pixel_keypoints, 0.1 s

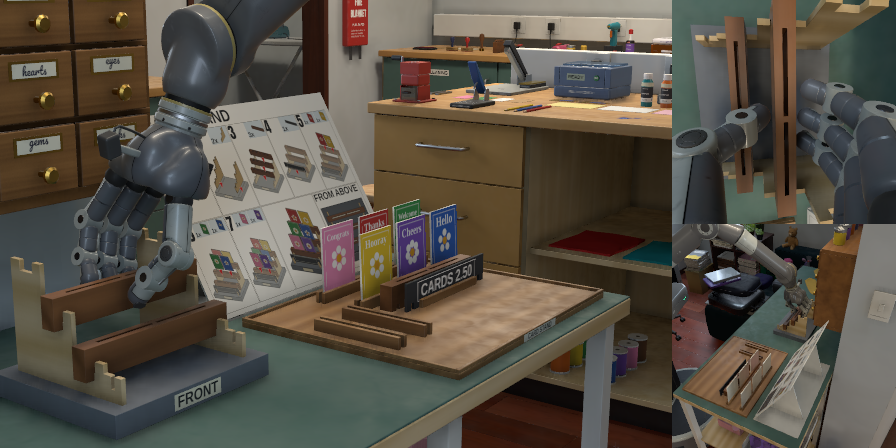R -233 61 1202, -33 94 4, -74 -29 60, 27, tips 0 -26 176, 30 24 178, 0 24 178, -30 24 178. Base. Camera 448, 0 -98 -22

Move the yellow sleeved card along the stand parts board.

R328380493308543492278523494t500500500i500500500m500500500r500500500 B500500500
